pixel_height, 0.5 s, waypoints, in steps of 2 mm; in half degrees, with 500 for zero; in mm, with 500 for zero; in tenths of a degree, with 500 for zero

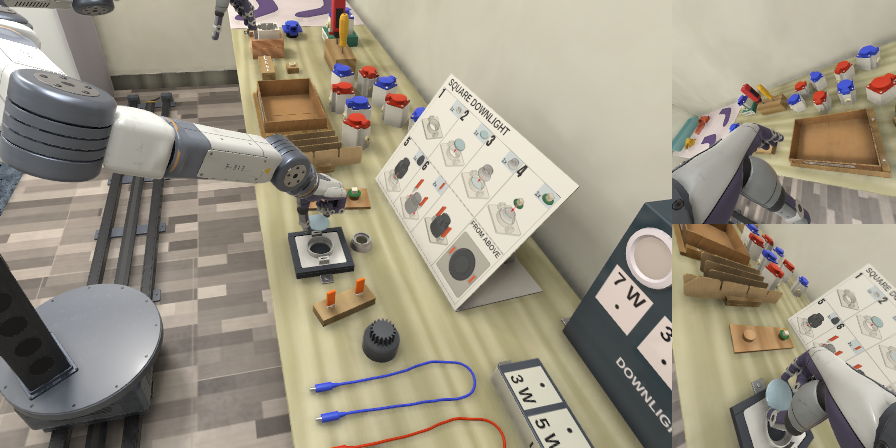R -11 607 693, 1 100 0, 64 -1 76, 29, tips 15 16 125, 15 75 126, 6 44 71, -10 40 63, -21 39 58. L -241 412 1192, 0 100 0, -68 0 -73, 96, tips 15 12 123, 21 -106 124, 4 -106 125, -13 -107 122, -28 -104 102. Base. Camera 1468, 3 67 75, 100 -4 0

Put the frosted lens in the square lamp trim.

R319235425500497500496t500502500i500497500m500500501r500500500l500500500 L234029528
